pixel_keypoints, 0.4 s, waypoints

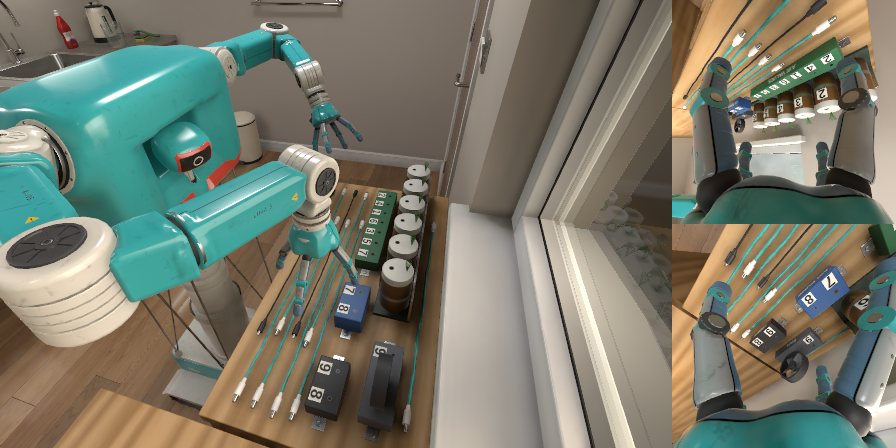R -36 88 615, 2 75 66, 96 16 -22, 126, tips 0 -73 123, 95 0 109, 0 72 123, -95 0 109. L 4 -225 981, 37 92 15, 32 -28 90, 126, tips 0 73 123, 73 0 123, 0 -73 123, -73 0 123. Base. Camera 672, -4 -75 -66

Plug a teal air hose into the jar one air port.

R476518535450575527512594536t500514500i501500500m500485500r499500500 L486338516507393505494399528t500486500i484500500m500516500r516500500 B500500500
